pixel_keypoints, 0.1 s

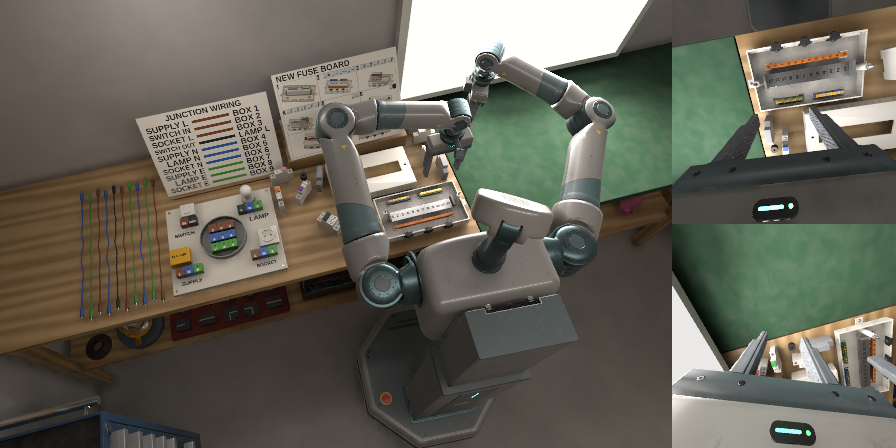R 445 -366 1575, 0 47 89, -18 87 -46, 61. L 338 -177 1499, 3 47 88, -97 23 -9, 92. Base. Camera 1408, -3 -47 -88

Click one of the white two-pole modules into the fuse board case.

R619294528608318525607341529 L587368471565410473599398473 B500500500
